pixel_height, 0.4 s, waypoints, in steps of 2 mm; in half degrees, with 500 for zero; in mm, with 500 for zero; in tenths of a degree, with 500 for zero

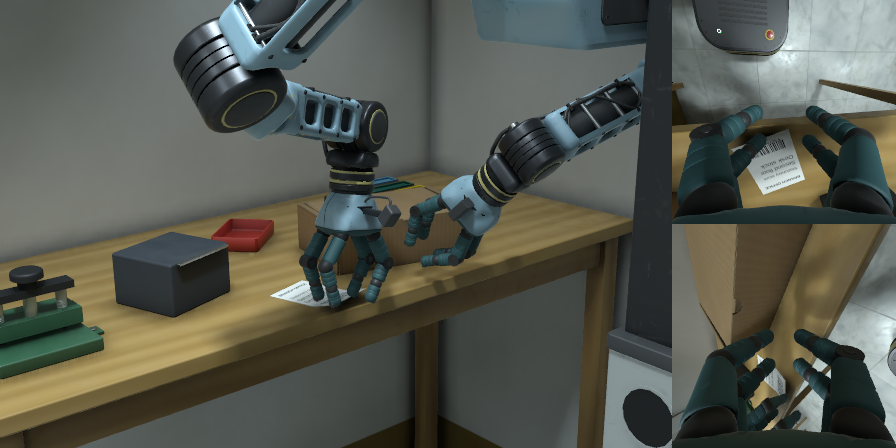R 123 421 1316, -58 70 41, 58 71 -40, 20, tips 19 -18 131, 19 18 131, -19 18 131, -19 -18 131. L 3 444 1192, -8 99 -15, -78 -16 -60, 44, tips 18 30 131, 19 -30 131, -19 -28 131, -19 29 131. Base. Camera 1274, -1 28 96, 100 2 0

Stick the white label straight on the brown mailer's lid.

R425245426500500500499t500500500i500499500m500500500r500500500 L340290415501496502501i500500500m500521494r500500500 B500500500
